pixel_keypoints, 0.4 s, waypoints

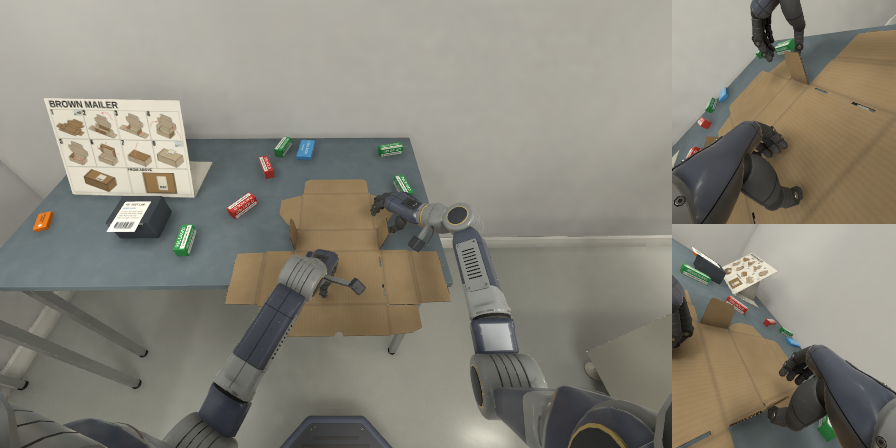R 130 -11 799, -28 35 89, -62 -78 11, 46, tips 14 16 125, 21 77 126, 4 78 126, -12 78 122, -28 80 109. L -21 149 753, 0 64 77, -24 75 -62, 59, tips 15 -10 125, 21 -84 125, 4 -83 125, -12 -84 122, -28 -86 110. Base. Head 0 50. Camera 690, 0 -64 -77

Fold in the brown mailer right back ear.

R533459549530506531516485542t501501500i500500500m500500500r500500500 L490547504487602506495567500t500499499i500500500m500500500r500500500l500500500 B500500500
